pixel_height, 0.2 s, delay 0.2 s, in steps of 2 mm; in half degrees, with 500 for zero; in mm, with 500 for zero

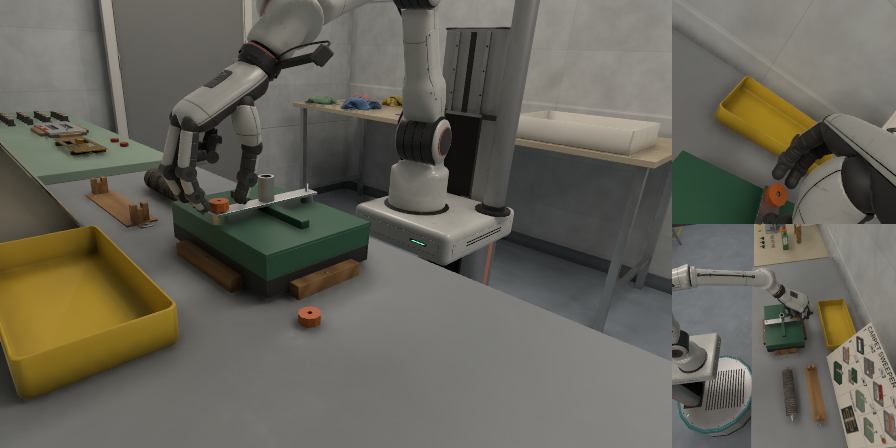R -167 208 655, 0 100 1, -82 1 -58, 42, tips 21 35 177, 34 98 178, 9 98 178, -14 57 94, -31 55 85. Camera 1145, 1 35 93, 100 -4 0

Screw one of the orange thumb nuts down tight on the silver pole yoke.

R218194469498457500499t500500500i500500500m500499500r500501499l500500500
